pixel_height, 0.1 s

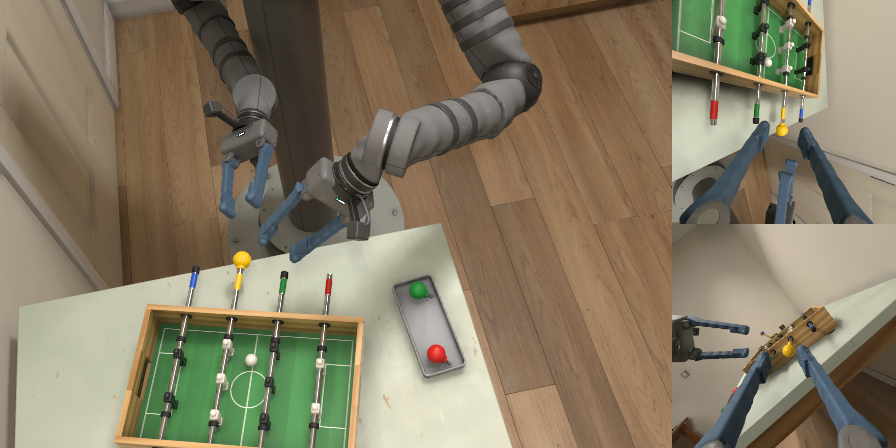R -221 1062 670, -3 -9 -100, -87 50 -2, 42. L -137 994 552, -68 70 -22, -73 -67 15, 46. Camera 1143, -5 86 50, 100 5 0

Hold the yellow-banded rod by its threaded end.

R245212074504503466500 L264251139509500496500
